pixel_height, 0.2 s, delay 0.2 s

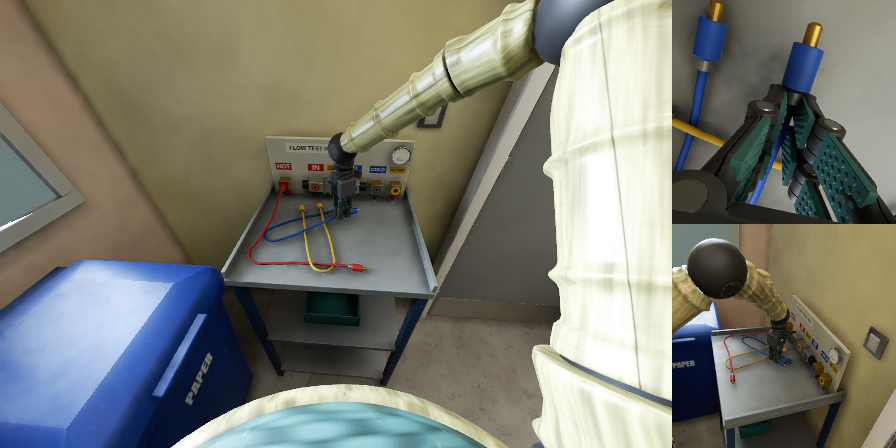R 23 482 629, 1 100 0, 45 -1 -89, 9. Base. Head -4 40. Camera 533, 0 65 76, 100 0 0

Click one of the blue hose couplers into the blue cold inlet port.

R347205066502437497491 B500500500 E501500
